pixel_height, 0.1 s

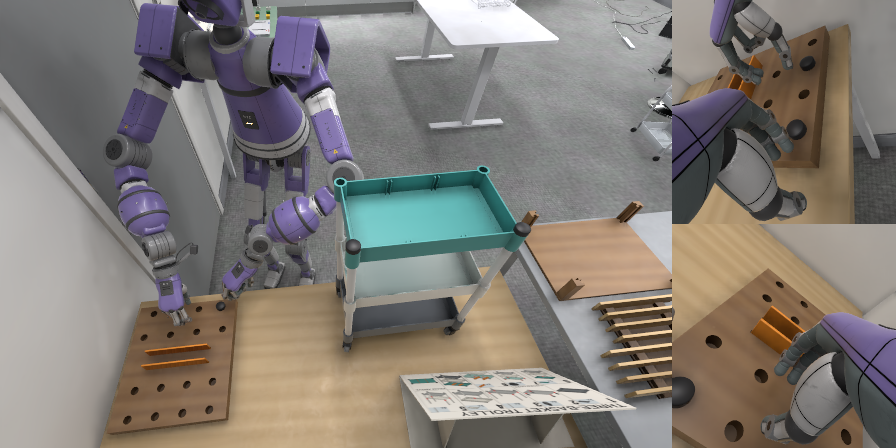R -451 927 423, 0 100 0, 18 0 -98, 42, tips 15 18 124, 24 76 125, 6 75 125, -10 40 66. L -302 935 498, 0 100 1, 79 -1 61, 42, tips 15 -18 124, 24 -75 126, 6 -75 125, -10 -40 66. Base. Camera 989, 0 77 63, 100 0 0

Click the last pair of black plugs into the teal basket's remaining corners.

R174306048500506500499t500500500r500500500 L223296047499501500500t500500500i500500500m500500500r500500500
